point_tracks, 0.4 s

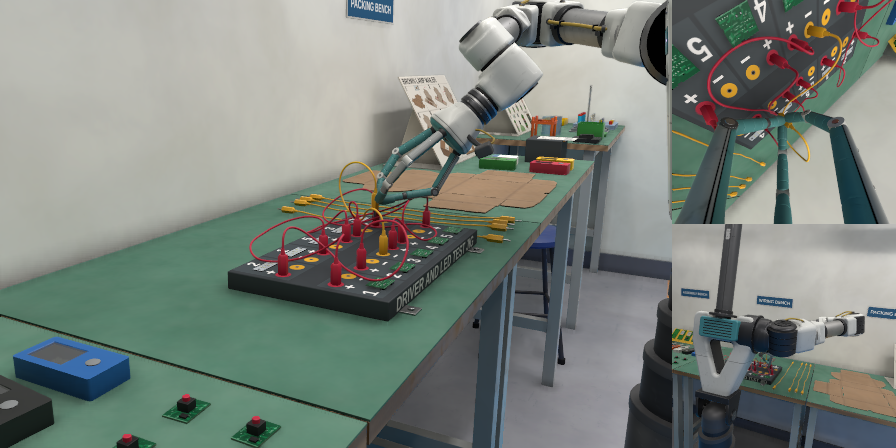R 76 -45 1061, -73 68 11, -68 -70 -22, 2, tips 0 -4 197, 8 2 198, -9 2 198. Base. Camera 1102, 1 -97 -25
0: (433.2, 147.1, 1.048)
1: (384.4, 200.7, 1.064)
2: (375.7, 191.4, 1.059)
3: (0.000, -0.004, 0.197)
4: (0.008, 0.002, 0.198)
5: (-0.009, 0.002, 0.198)
base: (0.000, 0.000, 0.000)

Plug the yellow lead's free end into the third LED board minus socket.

0: (433.4, 156.1, 1.052)
1: (383.9, 208.5, 1.068)
2: (376.2, 200.1, 1.063)
3: (0.000, 0.001, 0.195)
4: (-0.004, -0.002, 0.193)
5: (0.003, -0.002, 0.194)
